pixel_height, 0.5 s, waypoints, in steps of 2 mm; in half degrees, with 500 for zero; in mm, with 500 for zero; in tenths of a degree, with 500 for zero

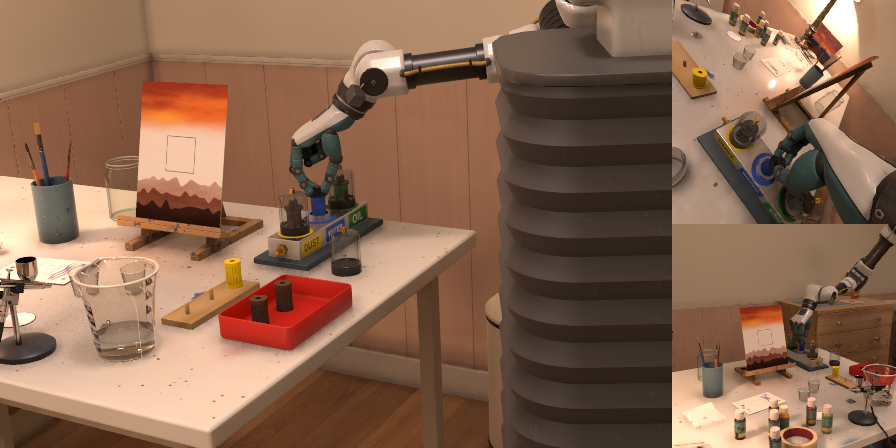R -63 507 1775, -1 100 1, -98 -1 18, 7, tips 15 35 123, 24 60 126, 6 55 123, -10 43 56, -22 42 51. Base. Camera 1338, -2 31 95, 100 6 0

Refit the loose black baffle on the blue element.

R316186415500500501493t502513495i498490497m500497499r500500500l501499501 B500500500
